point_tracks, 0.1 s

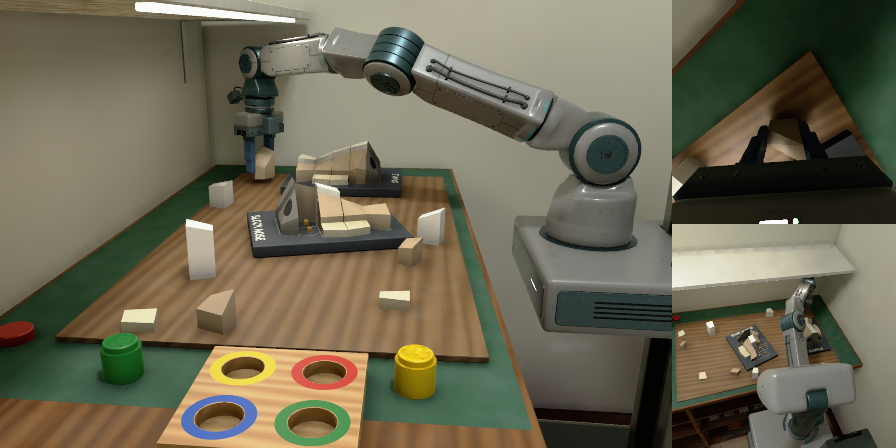R -172 -131 1381, -4 95 31, 61 -22 76, 44. Base. Camera 334, 0 -95 -30
0: (258.4, 111.1, 1.344)
1: (248.3, 167.1, 1.356)
2: (268.5, 162.8, 1.405)
base: (0.000, 0.000, 0.000)

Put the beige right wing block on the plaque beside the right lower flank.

0: (265.5, 110.4, 1.304)
1: (253.6, 167.0, 1.322)
2: (268.9, 163.1, 1.367)
